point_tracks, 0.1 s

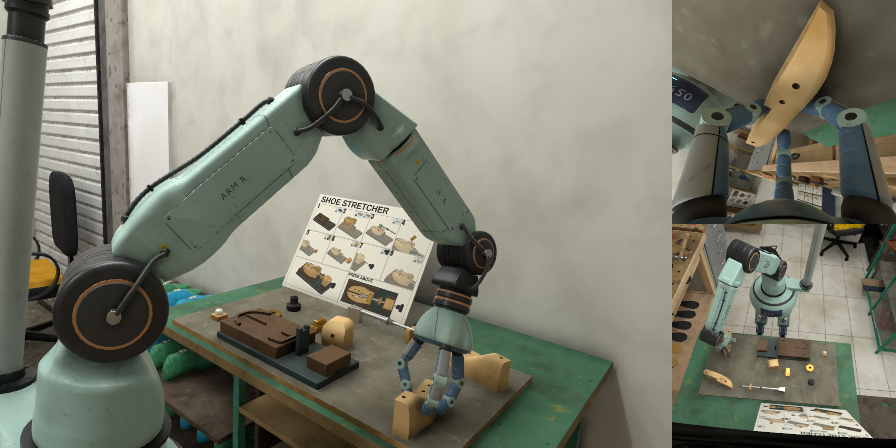R 142 282 765, -30 94 -16, 82 17 -55, 42, tips 0 -28 147, 26 16 147, -25 14 147. Base. Camera 465, 5 -98 -20
0: (444.5, 326.9, 0.783)
1: (406.9, 393.3, 0.782)
2: (443.0, 407.9, 0.747)
3: (0.000, -0.028, 0.147)
4: (0.026, 0.016, 0.147)
5: (-0.025, 0.014, 0.147)
base: (0.000, 0.000, 0.000)

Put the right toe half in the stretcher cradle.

0: (444.4, 327.0, 0.783)
1: (407.6, 393.7, 0.781)
2: (442.1, 407.6, 0.748)
3: (0.000, -0.028, 0.146)
4: (0.027, 0.015, 0.147)
5: (-0.020, 0.012, 0.147)
